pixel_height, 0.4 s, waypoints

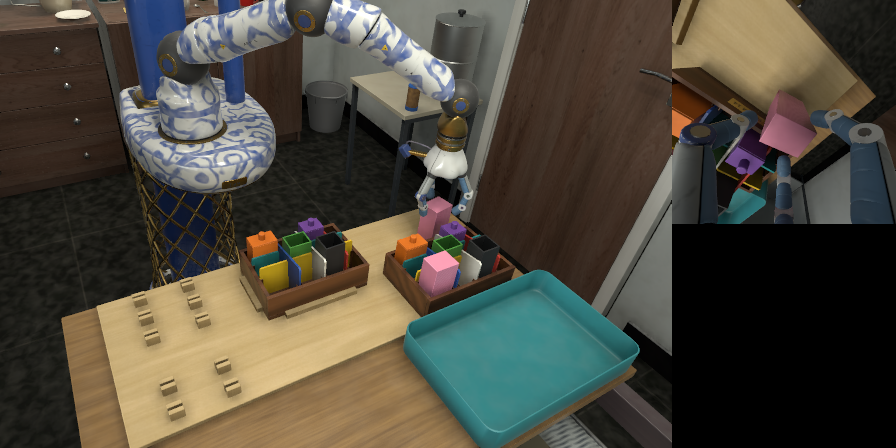R 263 633 915, 1 100 0, 78 0 63, 68, tips 0 -42 147, 37 21 147, -37 21 147. Base. Camera 758, 3 61 79, 100 -6 0

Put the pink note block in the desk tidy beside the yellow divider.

R435207116500500500499i500500500m500500500 B500500500
